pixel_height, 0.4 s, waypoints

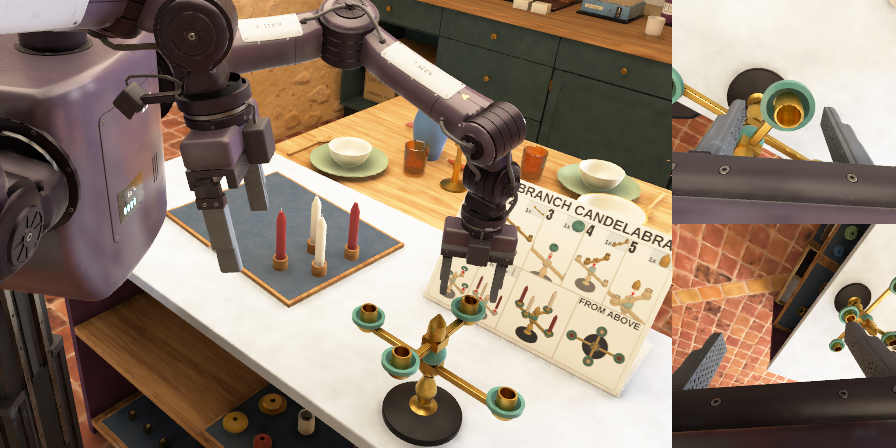R -72 371 589, 19 98 -3, 13 0 99, 110. L 256 650 876, 0 100 0, 98 0 -19, 70. Base. Camera 866, 3 52 85, 100 -6 0

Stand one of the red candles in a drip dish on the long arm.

R244226495500500500500 L443253236492489501500 B500500500
